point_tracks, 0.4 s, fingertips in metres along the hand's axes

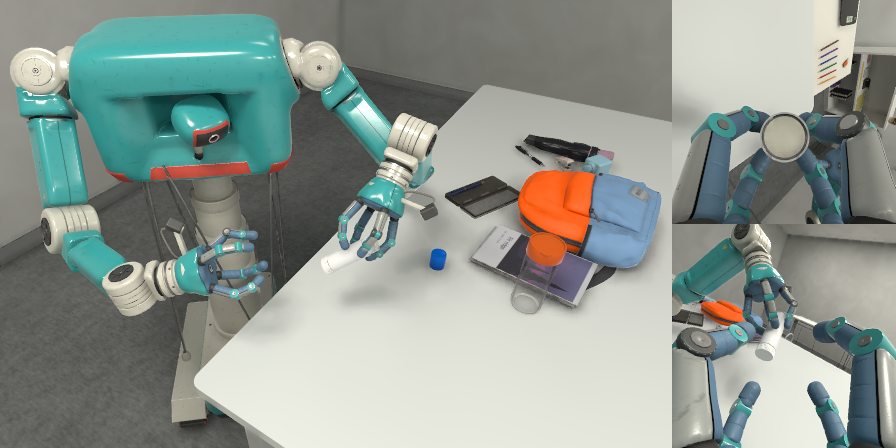R -137 56 746, 97 -25 -2, 21 87 -44, 66, tips 0 -40 123, 39 0 123, 0 39 123, -39 0 123. L 39 43 772, -44 90 0, 23 11 -97, 33, tips 0 23 122, 23 0 122, 0 -23 123, -23 0 123. Camera 678, 0 -79 -62
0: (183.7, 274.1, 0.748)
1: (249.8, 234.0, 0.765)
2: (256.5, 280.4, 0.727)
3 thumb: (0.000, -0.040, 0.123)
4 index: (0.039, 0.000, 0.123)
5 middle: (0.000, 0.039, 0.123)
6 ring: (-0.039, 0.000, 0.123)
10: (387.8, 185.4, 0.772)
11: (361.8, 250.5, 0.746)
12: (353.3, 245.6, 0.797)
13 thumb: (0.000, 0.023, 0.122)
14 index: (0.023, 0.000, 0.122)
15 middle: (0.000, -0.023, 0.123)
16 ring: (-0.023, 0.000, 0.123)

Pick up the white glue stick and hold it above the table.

0: (206.9, 282.7, 0.770)
1: (266.5, 239.7, 0.765)
2: (276.0, 288.2, 0.738)
3 thumb: (0.000, -0.040, 0.124)
4 index: (0.040, 0.000, 0.123)
5 middle: (0.000, 0.040, 0.123)
6 ring: (-0.040, 0.000, 0.123)
10: (365.5, 186.2, 0.744)
11: (329.4, 249.1, 0.721)
12: (321.5, 243.7, 0.756)
13 thumb: (0.000, 0.015, 0.118)
14 index: (0.009, 0.000, 0.117)
15 middle: (0.000, -0.009, 0.117)
16 ring: (-0.008, 0.000, 0.116)
